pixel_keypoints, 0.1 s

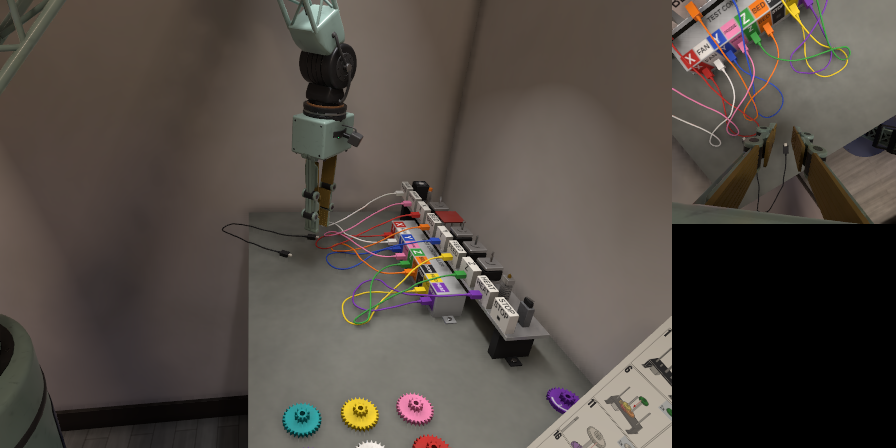R -42 -13 1015, -8 89 45, -52 35 -78, 32. Base. Camera 573, 8 -89 -45

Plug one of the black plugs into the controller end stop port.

R468423518471489515461500519 B500500500
